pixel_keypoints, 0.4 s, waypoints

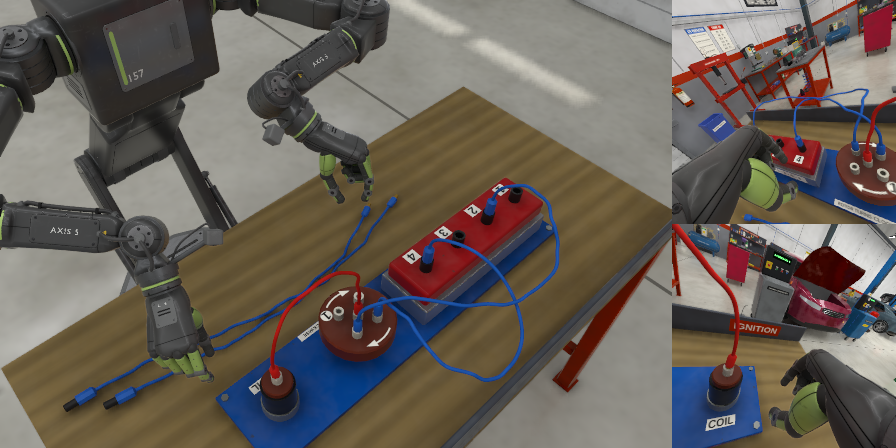R -202 220 945, 30 71 64, 14 63 -76, 20, tips 15 23 124, 15 71 125, 6 43 74, -10 40 66, -21 39 59. L 28 -50 1051, 17 83 53, -98 7 20, 15, tips 14 -26 124, 15 -69 125, 6 -43 74, -10 -40 66, -22 -39 59. Base. Camera 1004, 0 -66 -76

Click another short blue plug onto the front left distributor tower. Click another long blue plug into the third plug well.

R319637521333699516336725520t501500499i500500500m500500500r500500500l500500500 L510333555515408573530408571t500500500i500501500m500500500r500500500l500500500 B500500500
